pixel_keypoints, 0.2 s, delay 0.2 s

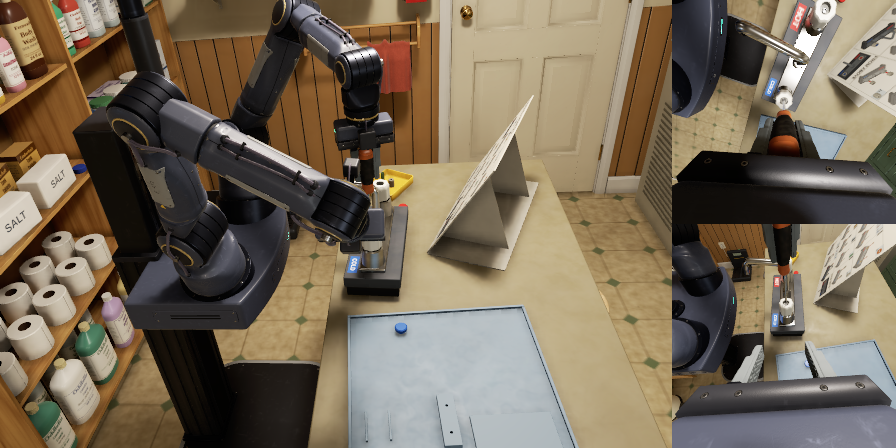R 37 20 1001, 14 17 98, 99 -3 -13, 58. L 64 -105 1147, 10 82 57, 98 -17 8, 29. Base. Camera 867, -10 -82 -57

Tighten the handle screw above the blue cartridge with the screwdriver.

R512497500 L525344499531420504527427495 B500500500
